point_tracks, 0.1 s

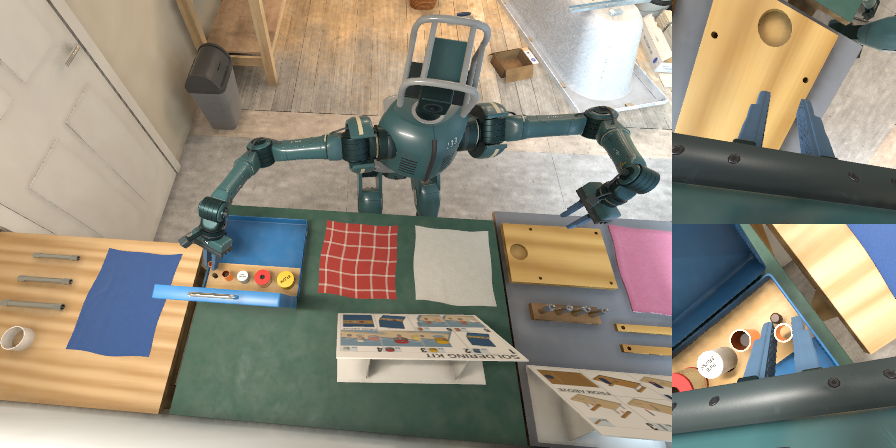R -385 123 1041, -23 78 58, -87 -43 24, 17. L 702 -13 1013, -25 48 84, -15 -88 45, 30. Base. Camera 1899, -1 -45 -89
0: (211.3, 233.2, 0.972)
1: (215.2, 265.7, 1.037)
2: (205.8, 260.1, 1.046)
10: (604.8, 197.1, 0.912)
11: (564.2, 211.6, 1.024)
12: (571.9, 226.0, 1.002)
base: (0.000, 0.000, 0.000)

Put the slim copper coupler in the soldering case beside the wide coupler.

0: (211.2, 234.2, 0.971)
1: (214.4, 266.2, 1.036)
2: (206.5, 261.5, 1.044)
10: (604.7, 197.0, 0.912)
11: (564.2, 211.5, 1.024)
12: (571.8, 225.9, 1.002)
